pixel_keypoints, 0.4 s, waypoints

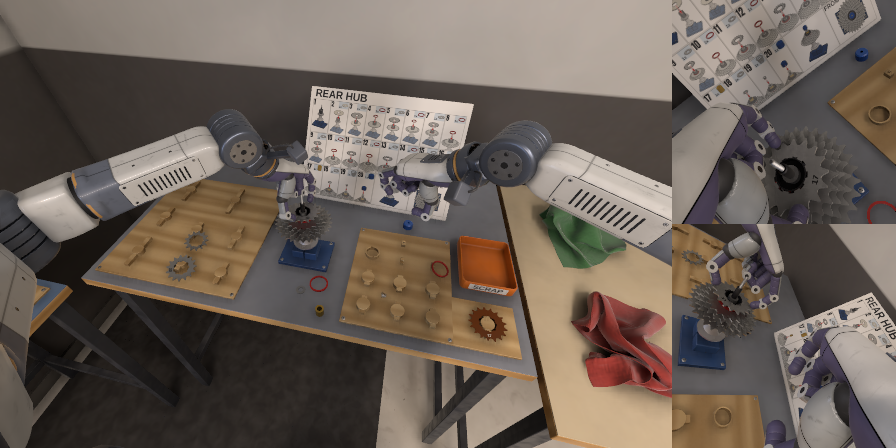R 124 -37 595, -15 58 80, -72 -62 32, 30, tips 16 16 107, 16 78 108, 6 43 74, -10 40 66, -22 39 60. L -74 -31 666, 14 82 56, -43 56 -71, 40, tips 15 -10 115, 15 -85 116, 6 -45 62, -10 -42 56, -22 -42 51. Base. Head 13 45. Camera 596, 0 -70 -71

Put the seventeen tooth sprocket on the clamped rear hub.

R587400499574483498552457501t500500500i500500500m500501499r500500500l501500499 L449406492460488515471470494t501484497i502519496m500500500r500500500l500500500 B500500500
